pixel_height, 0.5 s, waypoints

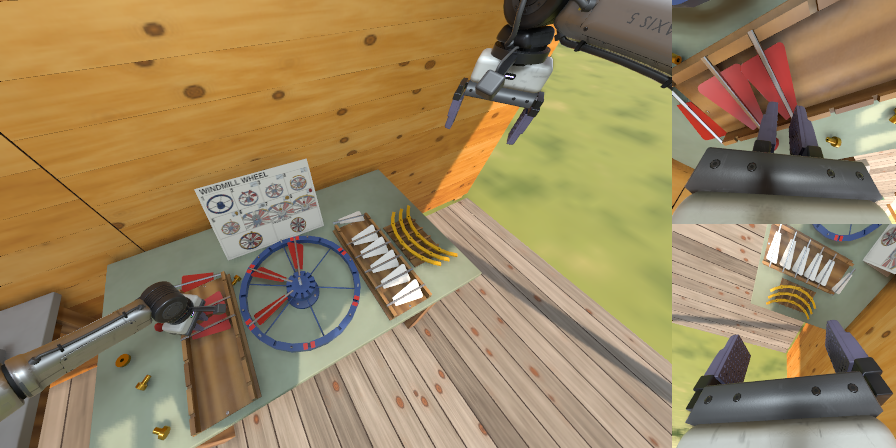R 260 215 396, 0 100 0, -86 0 50, 94. L -409 721 200, 0 100 0, -10 0 -99, 18. Base. Head -3 52. Camera 821, 0 78 62, 100 0 0

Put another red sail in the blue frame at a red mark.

R481124605 L176334072500434500500 B500500500
